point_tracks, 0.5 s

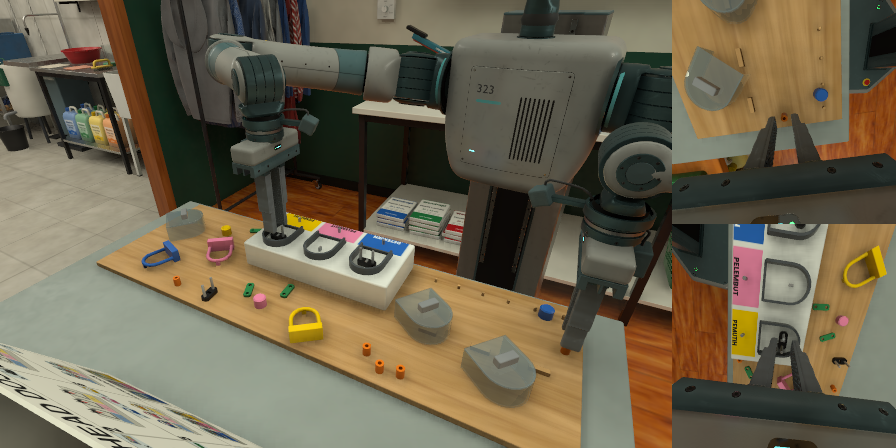R -115 -4 753, 3 87 50, -49 45 -75, 22. L 337 154 561, 3 86 50, 49 -45 75, 25. Camera 1327, -3 -86 -50
0: (267.5, 161.4, 0.692)
1: (281.1, 215.9, 0.768)
2: (267.6, 225.7, 0.737)
10: (597.7, 262.9, 0.500)
11: (572.5, 321.5, 0.577)
12: (571.2, 342.4, 0.544)

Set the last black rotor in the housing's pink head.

0: (225.9, 152.8, 0.633)
1: (249.9, 215.5, 0.700)
2: (224.3, 220.4, 0.687)
10: (598.2, 263.1, 0.500)
11: (572.8, 321.6, 0.577)
12: (571.5, 342.5, 0.543)
